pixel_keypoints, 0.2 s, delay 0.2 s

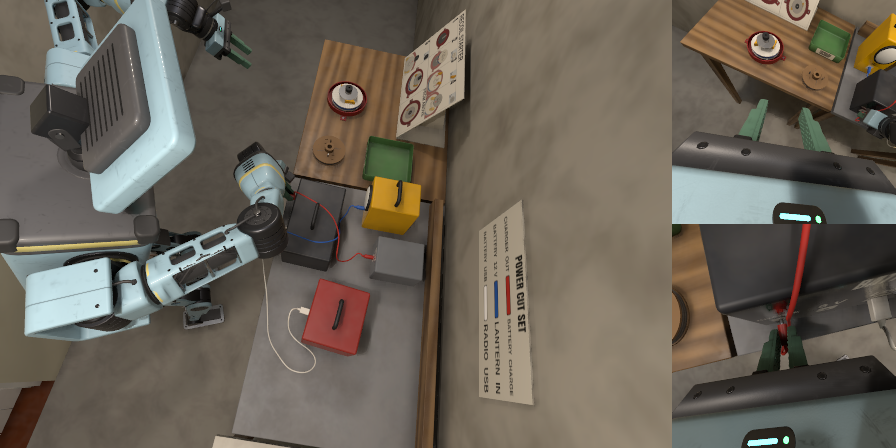R -152 -96 1176, 38 44 81, -21 90 -38, 11. L -268 -501 1066, 63 25 74, 7 93 -37, 45. Base. Camera 1912, 11 -37 -92

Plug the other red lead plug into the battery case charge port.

R439427498458452497456460501 L375211500 B500500500
